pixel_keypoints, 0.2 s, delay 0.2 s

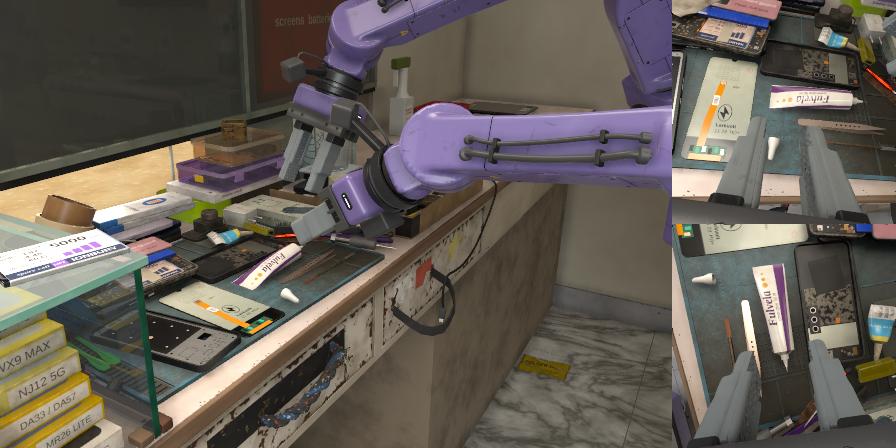R -48 -65 883, -37 92 14, -79 -39 48, 38. L -26 2 751, -63 36 69, 64 -27 72, 28. Camera 378, 0 -94 -35

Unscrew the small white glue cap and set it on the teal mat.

done
